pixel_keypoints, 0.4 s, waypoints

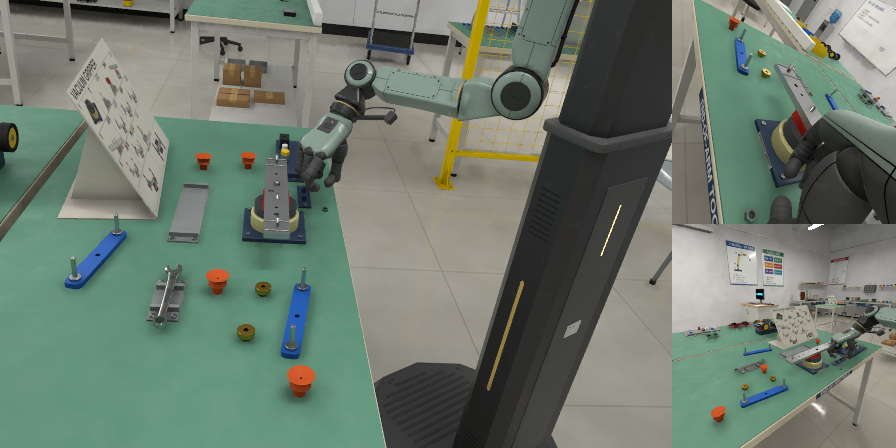R -34 -77 1325, -15 89 43, -60 26 -75, 12, tips 22 35 129, 23 79 131, 8 52 89, -13 48 79. Base. Camera 1432, 11 -87 -48

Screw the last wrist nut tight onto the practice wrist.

R489375518487449518477452519t500499500i500500500m500500500r500500500
